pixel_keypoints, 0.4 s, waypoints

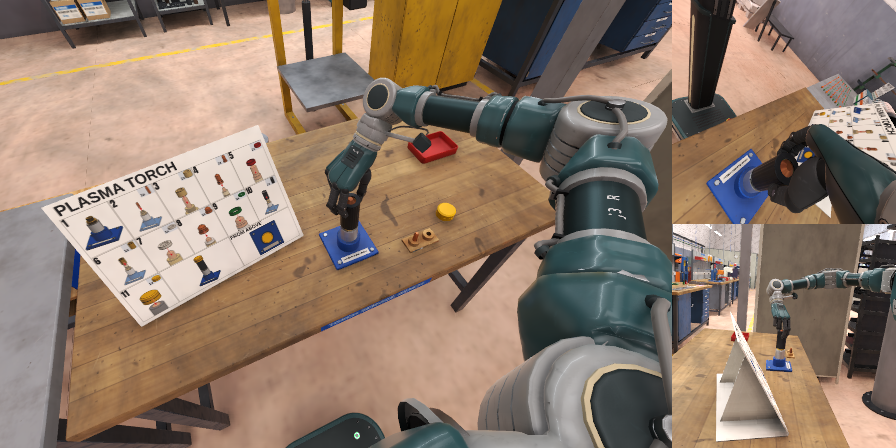R 32 -43 658, 0 60 80, -71 56 -42, 37, tips 16 20 124, 24 72 125, 6 72 125, -10 43 56, -22 42 51. Base. Head -24 53. Camera 660, 0 -60 -80

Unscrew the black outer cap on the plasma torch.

R515407502513459502514480500t500521495i498487497m500488496r500499500l501499501 B500500501
